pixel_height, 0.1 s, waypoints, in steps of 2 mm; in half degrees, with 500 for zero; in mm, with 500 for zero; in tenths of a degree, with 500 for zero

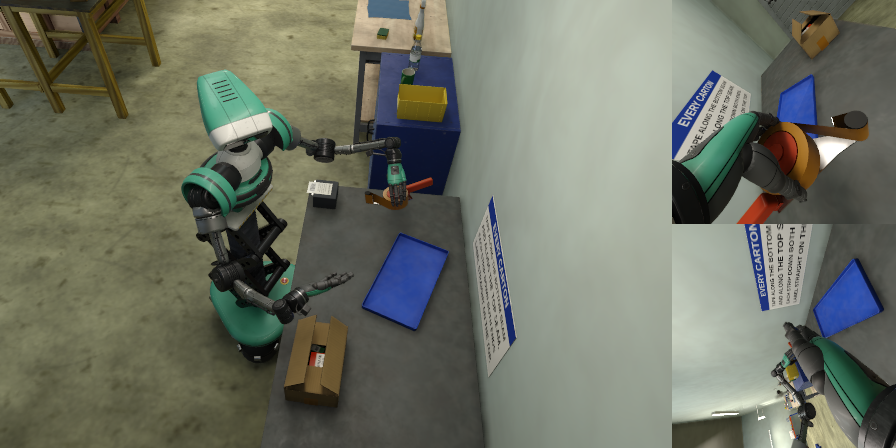R 15 1255 911, 25 -52 82, 82 57 11, 30, tips 55 104 74, 27 143 97, 5 154 102, -18 145 97, -39 121 88. L 292 1450 1411, 15 98 -12, 1 12 99, 96, tips 15 9 124, 21 -109 122, 4 -109 124, -13 -106 122, -28 -100 104. Base. Camera 2457, 2 76 65, 100 -3 0

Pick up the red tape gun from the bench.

R328260601499500500499t500500500i500500500m500500500r500501499l500502497 L387196507497511495492t499451500i499525505m500522501r501508501l500500500 B500500500
